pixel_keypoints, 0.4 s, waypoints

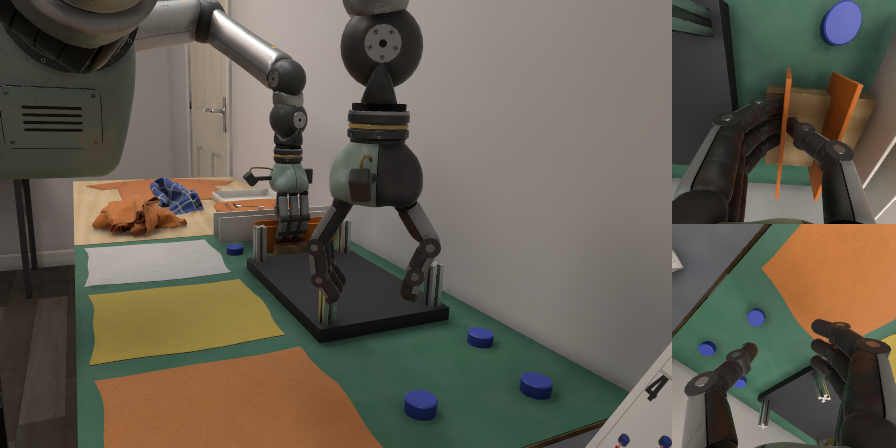R 37 61 547, -2 97 24, -99 -6 15, 59, tips 0 -39 145, 23 38 147, 0 38 147, -23 38 147. L -103 15 1114, -3 97 23, -45 -22 86, 0, tips 0 9 145, 23 -8 146, 0 -8 146, -23 -8 147. Base. Camera 330, 4 -97 -23

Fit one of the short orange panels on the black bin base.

R539415500574590499495581500i500500500m500500501r500500500 L451420499t500469480i500516492m500516492r500519491
